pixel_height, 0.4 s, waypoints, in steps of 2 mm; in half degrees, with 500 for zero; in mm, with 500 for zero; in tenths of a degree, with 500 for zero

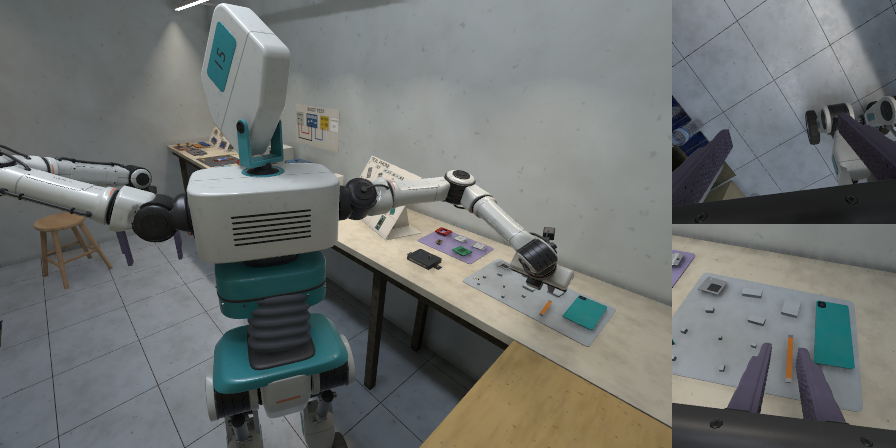R 607 530 763, 56 65 52, 68 1 -74, 30. L -547 531 865, 0 100 0, 95 0 31, 128. Base. Camera 1446, 1 42 91, 100 -2 0

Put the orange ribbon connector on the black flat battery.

R543306422500496498500 L155257457500500500500 B500500500
